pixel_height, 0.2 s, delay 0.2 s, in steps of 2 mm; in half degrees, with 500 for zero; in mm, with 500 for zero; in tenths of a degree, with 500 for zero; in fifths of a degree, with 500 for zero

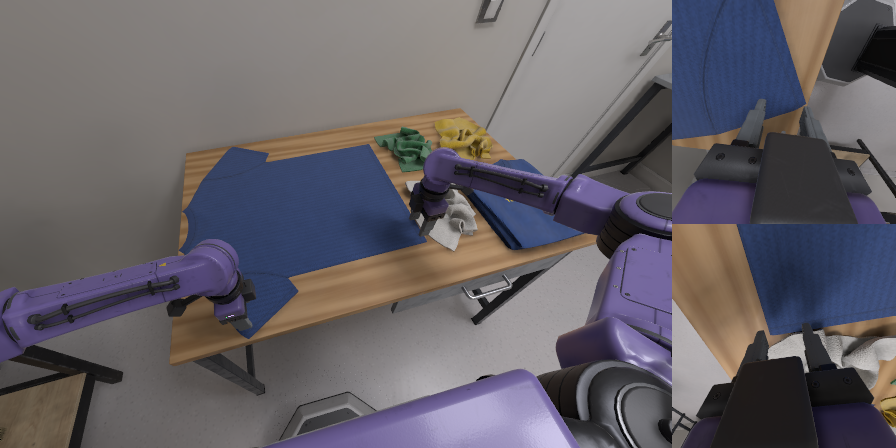R 237 608 476, 0 100 0, -28 0 96, 50. L -210 608 221, 0 100 0, 28 0 -96, 50. Base. Head -14 52. Camera 1488, 0 79 62, 100 0 0

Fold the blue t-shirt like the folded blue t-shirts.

R416231422 L246318422501500500500
